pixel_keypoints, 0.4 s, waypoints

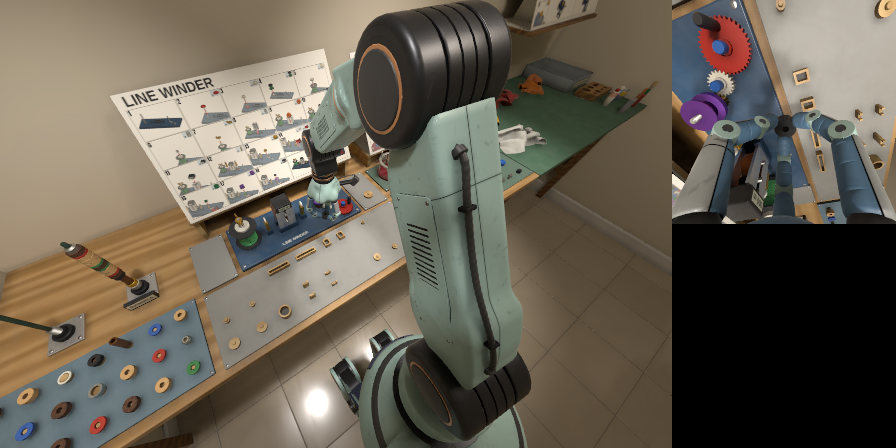R -33 -34 738, 0 60 80, -25 77 -58, 20, tips 0 -17 146, 17 10 146, -16 9 146. Base. Camera 669, 0 -60 -80

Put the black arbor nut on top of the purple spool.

R479401557482441544481450556t500508497i490493495m510495495
